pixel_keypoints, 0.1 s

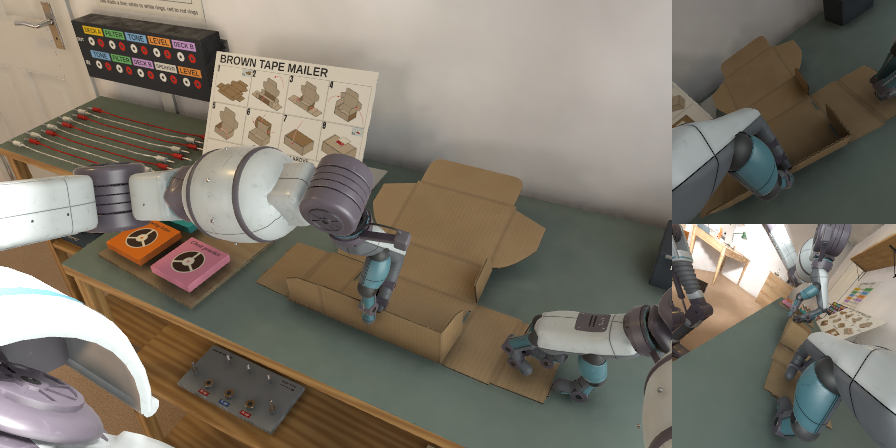R 305 233 844, -12 71 69, -83 -45 32, 17, tips 22 31 133, 26 83 135, 9 55 92. L 63 136 909, -7 92 39, -51 30 -81, 0, tips 20 -41 152, 26 -58 152, 6 -61 152. Base. Camera 710, -6 -80 -59

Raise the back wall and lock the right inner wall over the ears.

R728664507705741506685723505t503500501i500499500m500500499 L546532508534635507540627507t504472490i502512494m500504498 B500500500
